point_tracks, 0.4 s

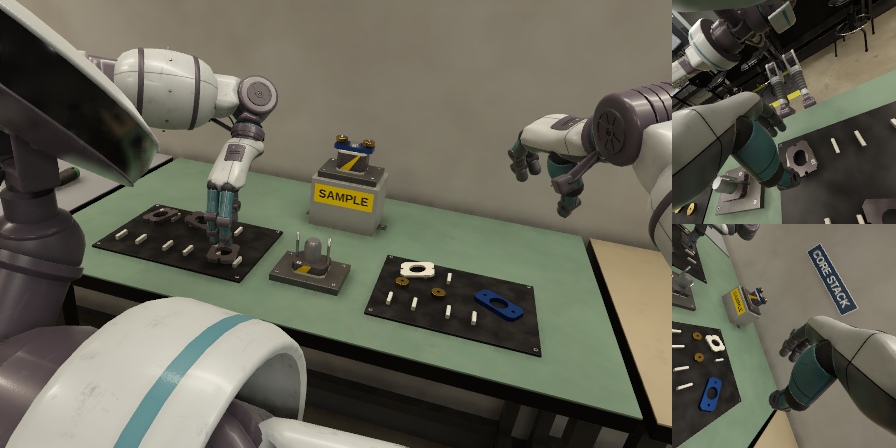R 326 -57 796, 25 55 80, -38 -70 60, 68, tips 21 14 153, 34 102 155, 9 102 155. L -215 2 1008, -9 90 42, 8 -41 91, 79, tips 22 -8 154, 30 -108 155, 6 -107 155. Base. Camera 1412, 9 -89 -44
0: (552.1, 132.4, 0.700)
1: (563.4, 205.3, 0.769)
2: (527.9, 168.0, 0.823)
3: (0.021, 0.014, 0.153)
4: (0.034, 0.102, 0.155)
5: (0.009, 0.102, 0.155)
10: (225.8, 165.9, 0.957)
11: (232.1, 213.8, 1.052)
12: (218.3, 234.7, 0.963)
13: (0.022, -0.008, 0.154)
14: (0.030, -0.108, 0.155)
15: (0.006, -0.107, 0.155)
base: (0.000, 0.000, 0.000)

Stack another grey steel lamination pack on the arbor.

0: (552.5, 132.5, 0.700)
1: (563.9, 205.5, 0.769)
2: (528.1, 168.0, 0.823)
10: (220.6, 171.1, 0.965)
11: (226.9, 218.5, 1.059)
12: (213.1, 239.5, 0.969)
13: (0.022, -0.008, 0.153)
14: (0.030, -0.107, 0.155)
